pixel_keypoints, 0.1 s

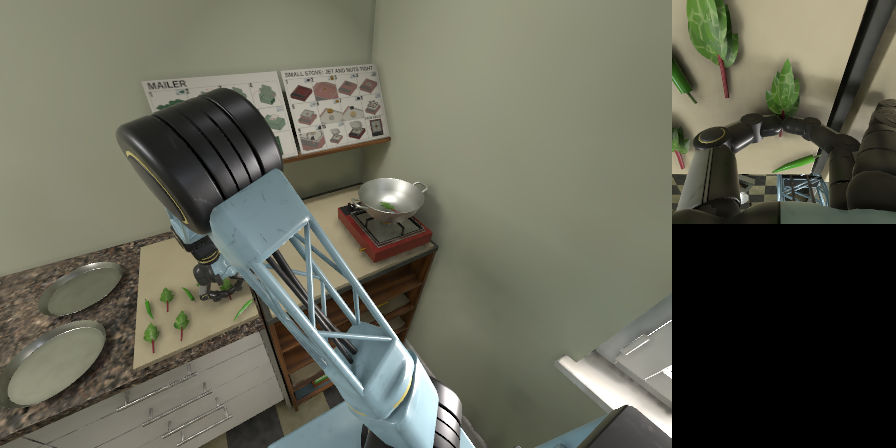R -350 228 835, 5 75 66, 85 -38 37, 0, tips 0 -14 158, 30 121 160, 0 7 161, -30 125 157. Camera 724, 0 -78 -63

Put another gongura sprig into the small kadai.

R380564494390602495396598495t500502499i500502498m500494496r500496503
